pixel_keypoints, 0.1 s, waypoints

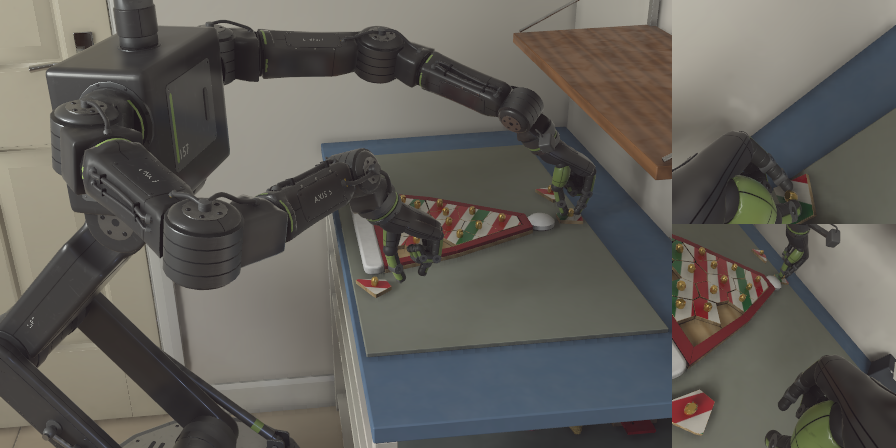R 119 74 1376, 5 89 44, 89 -24 38, 12, tips 15 28 124, 15 66 126, 7 43 74, -10 40 66, -21 39 59. L 444 -30 1657, 3 90 44, -100 7 -7, 2, tips 15 -35 125, 16 -59 126, 6 -44 74, -10 -40 66, -21 -40 59. Base. Camera 757, -4 -90 -44

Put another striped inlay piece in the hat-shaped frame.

R568463506561568508577564504t500499500i500501500m500500500r500500499l500500499 L739375497729465497737464497t501487495i502513494m500500497r500500497l500500497 B500500500
